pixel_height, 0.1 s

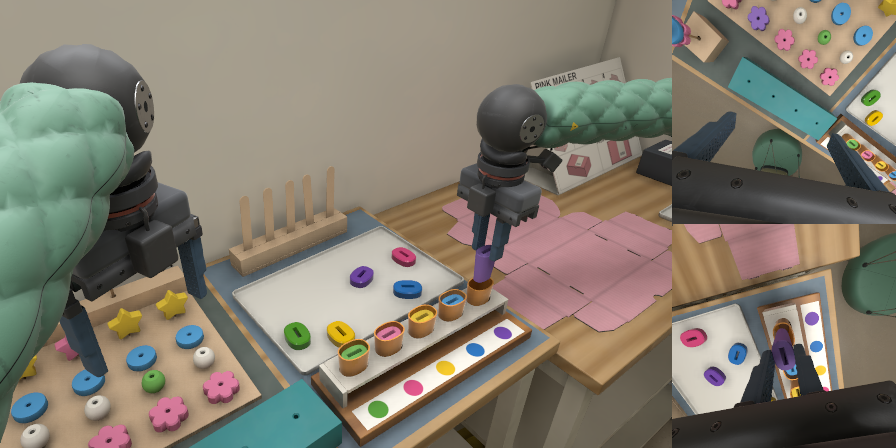R 231 444 630, 1 100 0, 56 0 -83, 25. L -182 328 350, 0 100 0, 53 0 85, 110. Camera 601, -1 54 84, 100 1 0

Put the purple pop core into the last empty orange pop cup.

R486251146500502500495 L149318273500500500500
